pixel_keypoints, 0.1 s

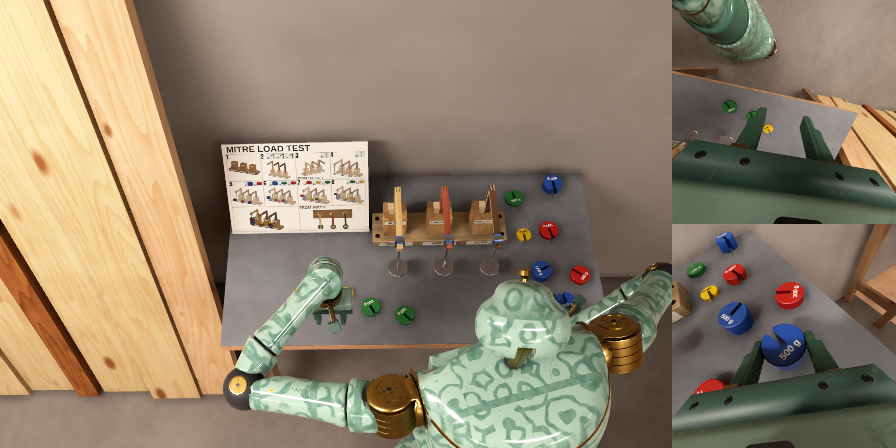R 642 220 2040, 34 -34 88, 92 31 -23, 55. L -12 231 1762, 6 55 84, -100 2 6, 48. Base. Camera 1961, -5 -48 -87

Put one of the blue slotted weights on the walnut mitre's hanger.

R706637494700601493723614494 L491606500 B500500500
